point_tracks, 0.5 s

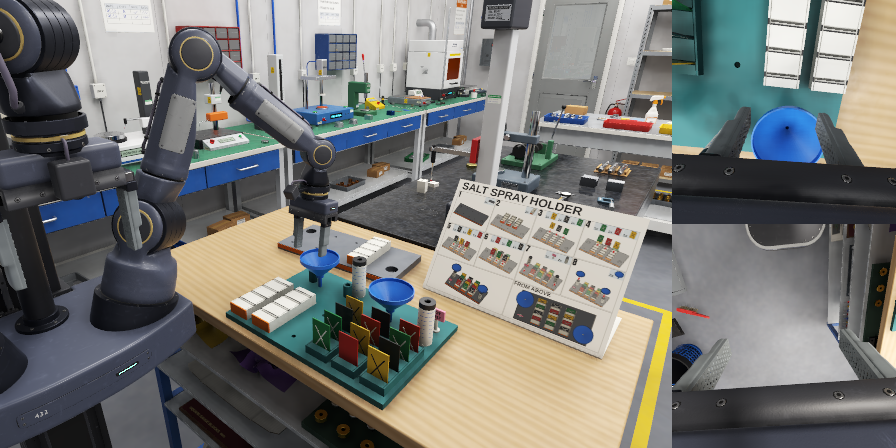R -282 35 482, -1 92 39, 65 -29 70, 110. L -61 54 1038, -9 96 28, -78 -24 57, 66. Base. Camera 601, 0 -92 -39
0: (52.0, 146.6, 0.435)
1: (9.3, 277.0, 0.436)
2: (135.8, 236.2, 0.528)
10: (313.0, 196.5, 1.005)
11: (295.8, 241.0, 1.063)
12: (323.0, 250.8, 1.014)
base: (0.000, 0.000, 0.000)

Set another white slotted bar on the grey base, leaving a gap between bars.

0: (51.2, 146.6, 0.435)
1: (8.9, 277.2, 0.436)
2: (135.5, 236.1, 0.527)
10: (289.5, 232.7, 0.967)
11: (271.0, 277.2, 1.021)
12: (297.5, 289.7, 0.970)
